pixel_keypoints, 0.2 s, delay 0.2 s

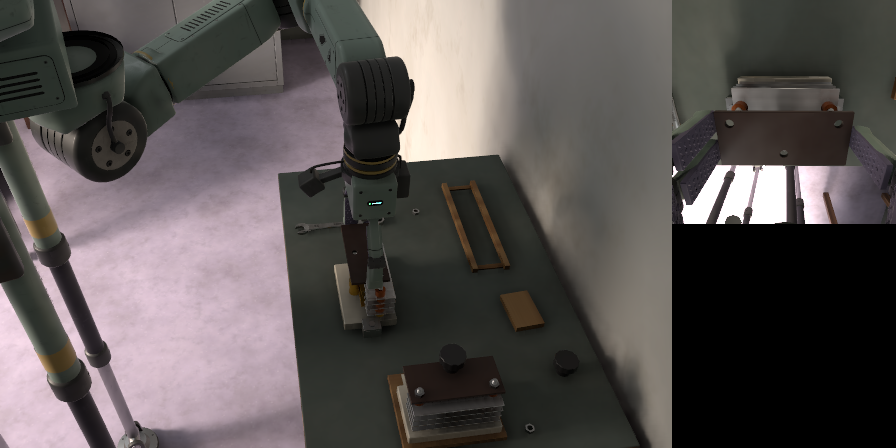R 41 34 916, 1 73 69, 12 68 -72, 107. Base. Camera 1528, -1 -73 -69

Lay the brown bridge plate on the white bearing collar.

R532443509523499506537597511 B500500500
